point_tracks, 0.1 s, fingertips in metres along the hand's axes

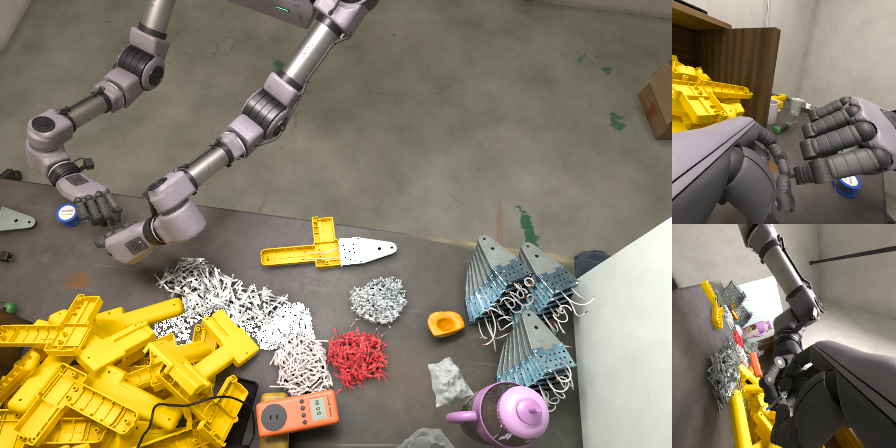R -517 8 1088, 27 93 25, 80 -7 -59, 4, tips 16 33 108, 22 60 109, 5 43 74, -11 40 66, -27 37 60. L -512 24 1099, -61 -12 78, 66 -62 43, 0, tips 16 -39 108, 21 -51 110, 5 -45 64, -12 -43 57, -28 -40 52. Base. Camera 1132, 3 -42 -91
0: (86.6, 176.0, 1.058)
1: (104.6, 226.8, 1.095)
2: (110.1, 226.1, 1.081)
3 thumb: (0.016, 0.033, 0.108)
4 index: (0.022, 0.060, 0.109)
5 middle: (0.005, 0.043, 0.074)
6 ring: (-0.011, 0.040, 0.066)
7 little: (-0.027, 0.037, 0.060)
10: (126.1, 241.2, 1.006)
11: (115.6, 230.8, 1.104)
12: (108.1, 236.2, 1.095)
13 thumb: (0.016, -0.039, 0.108)
14 index: (0.021, -0.051, 0.110)
15 middle: (0.005, -0.045, 0.064)
16 ring: (-0.012, -0.043, 0.057)
17 little: (-0.028, -0.040, 0.052)
base: (0.000, 0.000, 0.000)

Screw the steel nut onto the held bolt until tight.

0: (90.2, 174.4, 1.072)
1: (106.2, 225.8, 1.100)
2: (109.1, 225.3, 1.082)
6 ring: (-0.012, 0.041, 0.066)
10: (126.2, 241.1, 1.006)
11: (115.7, 230.7, 1.104)
12: (108.2, 236.1, 1.095)
13 thumb: (0.017, -0.043, 0.106)
14 index: (0.021, -0.048, 0.107)
17 little: (-0.027, -0.040, 0.052)
base: (0.000, 0.000, -0.001)
